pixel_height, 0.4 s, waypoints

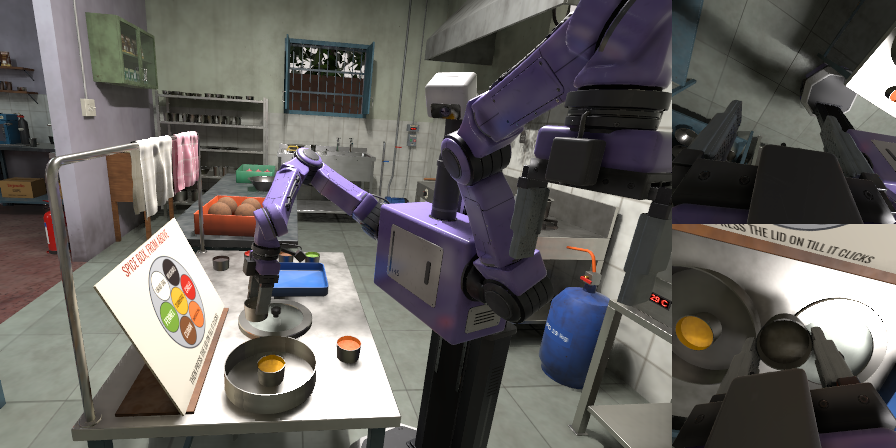R -169 455 817, -14 99 -6, -49 -2 87, 61. L 228 119 316, 0 100 0, -44 0 90, 94. Base. Camera 573, 2 28 96, 100 -6 0

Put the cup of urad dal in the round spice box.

R244351097499486500497 L571264453500500500500 B500500500
